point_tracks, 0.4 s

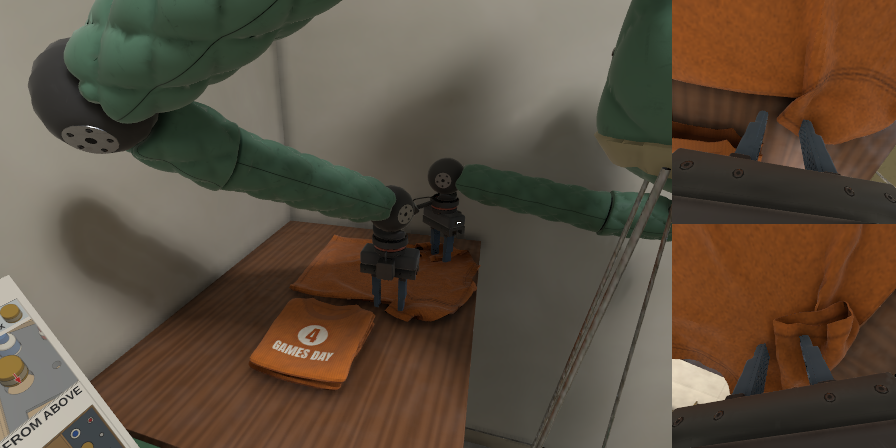R 274 77 1047, 4 93 38, -40 -33 86, 38. L 111 163 839, 4 93 38, 94 10 -34, 39. Base. Camera 501, -4 -93 -38
0: (442.8, 209.3, 1.002)
1: (446.9, 256.9, 1.022)
2: (433.0, 248.0, 1.072)
10: (389.0, 249.2, 0.794)
11: (402.2, 303.2, 0.829)
12: (374.5, 298.5, 0.849)
base: (0.000, 0.000, 0.000)

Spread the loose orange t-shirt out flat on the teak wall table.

0: (442.8, 211.7, 1.003)
1: (446.8, 259.2, 1.023)
2: (432.9, 250.3, 1.073)
10: (389.0, 252.0, 0.796)
11: (402.2, 305.7, 0.831)
12: (374.6, 301.0, 0.851)
base: (0.000, 0.000, 0.001)
